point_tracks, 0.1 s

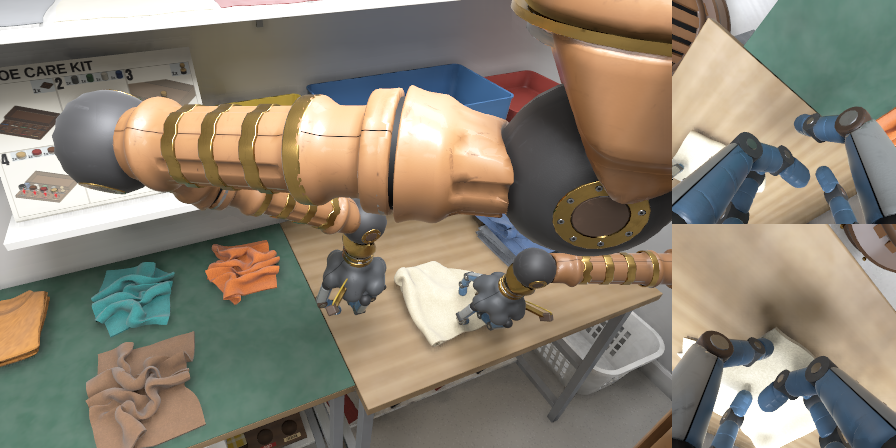R 363 239 1117, -15 53 83, -94 19 -29, 40, tips 0 -30 179, -21 0 142, 0 30 179, -72 0 179. L 31 180 964, -6 66 75, -94 22 -27, 39, tips 0 30 179, -21 0 142, 0 -29 179, -72 0 179. Base. Camera 920, 1 -77 -64
0: (496.7, 297.6, 1.017)
1: (485.0, 312.6, 1.125)
2: (465.5, 318.3, 1.108)
3: (0.000, -0.030, 0.179)
4: (-0.021, 0.000, 0.142)
5: (0.000, 0.030, 0.179)
6: (-0.072, 0.000, 0.179)
10: (353.8, 272.8, 0.874)
11: (336.5, 307.1, 0.956)
12: (361.1, 300.0, 0.972)
13: (0.000, 0.030, 0.179)
14: (-0.021, 0.000, 0.142)
15: (0.000, -0.029, 0.179)
16: (-0.072, 0.000, 0.179)
base: (0.000, 0.000, 0.000)

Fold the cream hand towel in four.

0: (496.4, 297.6, 1.017)
1: (484.7, 312.7, 1.126)
2: (465.2, 318.4, 1.109)
3: (0.000, -0.029, 0.179)
4: (-0.020, 0.000, 0.142)
10: (353.7, 272.7, 0.874)
11: (336.4, 307.1, 0.956)
12: (361.0, 300.0, 0.972)
